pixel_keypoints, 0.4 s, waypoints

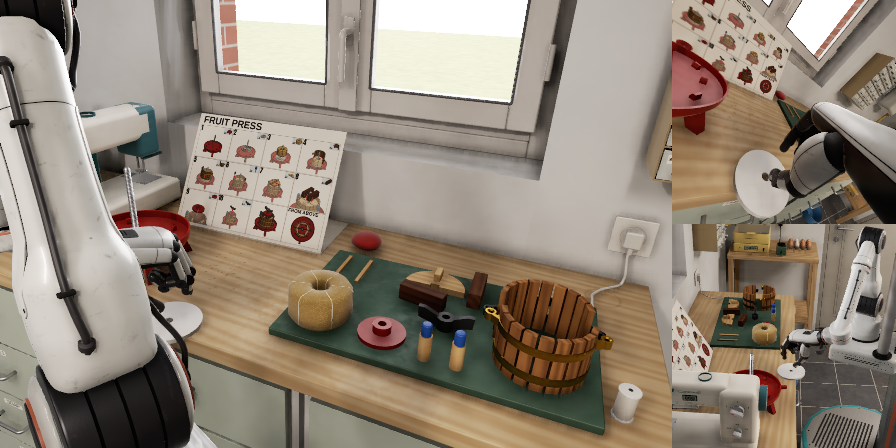R -303 131 930, 24 78 57, 78 -50 36, 20, tips 21 37 177, 22 94 178, 9 62 105, -14 57 93, -30 56 84. Base. Camera 582, 3 -91 -42

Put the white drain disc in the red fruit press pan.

R251567454297631473312609464t500504500i500497500m500500500r500500500l500500501 B500500500
